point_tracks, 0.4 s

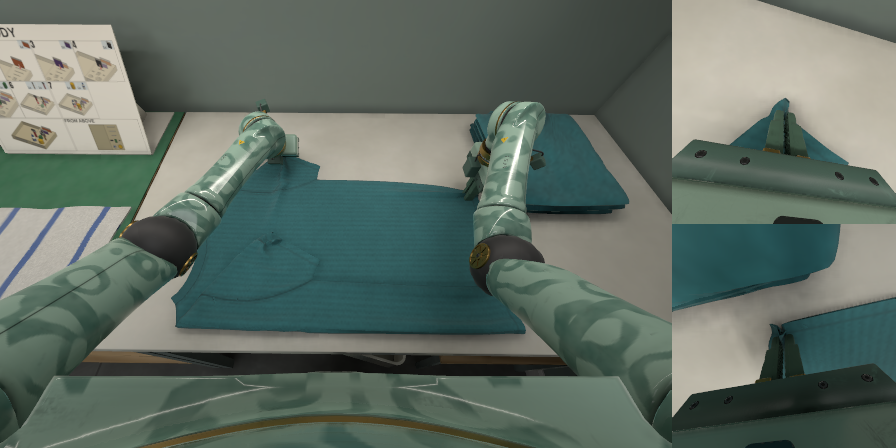R 335 -76 681, 0 53 85, -1 85 -53, 5. L -147 -201 755, 1 -11 99, 100 1 -1, 4. Base. Head 0 58. Camera 1354, 0 -53 -85
0: (491.3, 158.0, 0.579)
1: (466.7, 188.8, 0.688)
2: (469.3, 196.8, 0.674)
10: (271.9, 143.2, 0.636)
11: (286.6, 151.3, 0.755)
12: (278.0, 151.3, 0.755)
base: (0.000, 0.000, 0.000)
head: (0.001, 1.013)

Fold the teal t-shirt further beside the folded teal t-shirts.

0: (494.1, 155.2, 0.569)
1: (468.5, 186.8, 0.678)
2: (471.3, 195.2, 0.664)
10: (269.0, 139.0, 0.615)
11: (285.4, 148.6, 0.735)
12: (275.9, 148.7, 0.735)
